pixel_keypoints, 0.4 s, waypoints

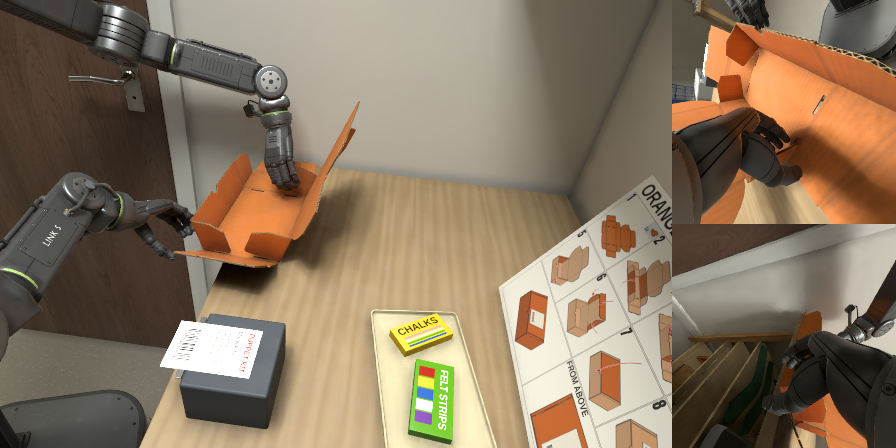R -291 34 869, 54 70 47, 16 -63 76, 49, tips 13 8 105, 18 70 105, 3 70 105, -11 71 102, -23 73 92. L -103 -99 1039, 37 64 67, 23 -76 61, 34, tips 13 -16 104, 17 -62 106, 3 -62 105, -10 -63 102, -23 -64 92. Base. Camera 1442, 7 -79 -60

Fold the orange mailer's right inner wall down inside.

R293455500332548498350507502t500500500i500500500m500500500r500500500l500500500 L425371493453423491449443498t500494500i500511499m500508500r500510500l500507500 B500500500
